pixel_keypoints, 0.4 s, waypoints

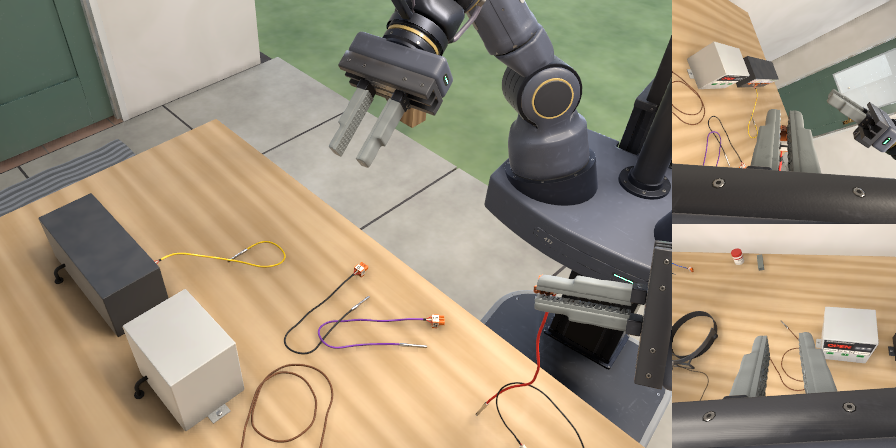R 19 -81 676, -48 87 -11, -81 -39 44, 25. L 187 61 547, -89 -13 44, 7 -98 -16, 6. Camera 767, 0 -72 -69

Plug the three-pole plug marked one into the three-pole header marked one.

R618198432594359418552341415 L825529536676480484672512491
